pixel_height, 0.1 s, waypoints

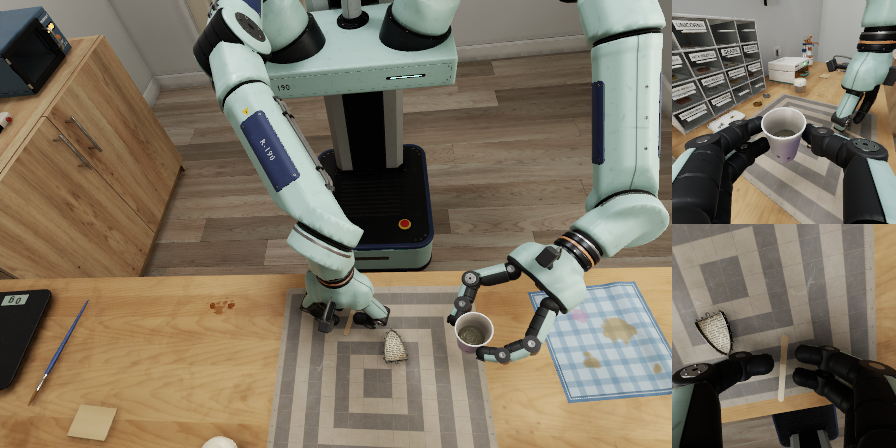R -75 712 285, 0 100 -2, -95 0 32, 22, tips 0 -23 158, 15 22 160, -15 22 160. L 130 607 208, -81 34 -48, -51 0 86, 41, tips 0 33 176, 15 -31 178, -15 -30 178. Camera 744, -11 81 58, 99 14 0

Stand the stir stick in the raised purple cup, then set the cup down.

R348320011501501500496t500502499i500497499m500497499 L474331138500498500496t500498500i500502500m500501500
